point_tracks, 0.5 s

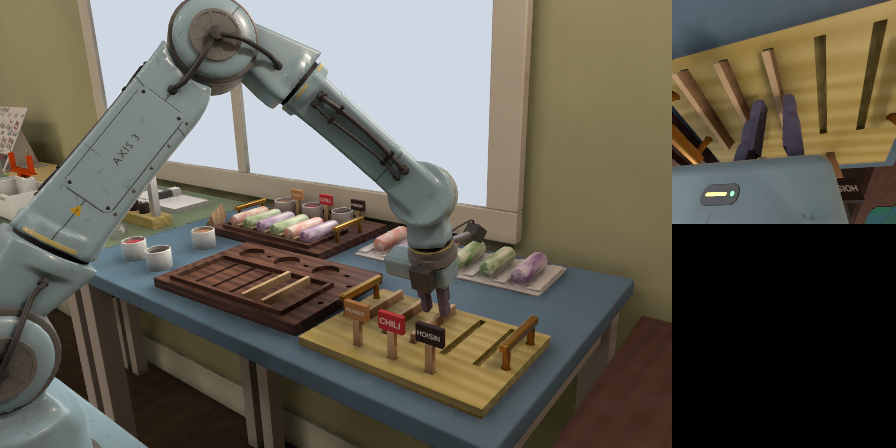R 159 126 831, 21 86 47, 76 16 -63, 20. Base. Camera 415, -5 -96 -29
0: (429.5, 239.2, 0.775)
1: (428.8, 303.0, 0.843)
2: (452.0, 309.7, 0.818)
base: (0.000, 0.000, 0.000)

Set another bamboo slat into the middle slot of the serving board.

0: (426.9, 248.2, 0.781)
1: (426.5, 310.8, 0.850)
2: (449.5, 317.6, 0.824)
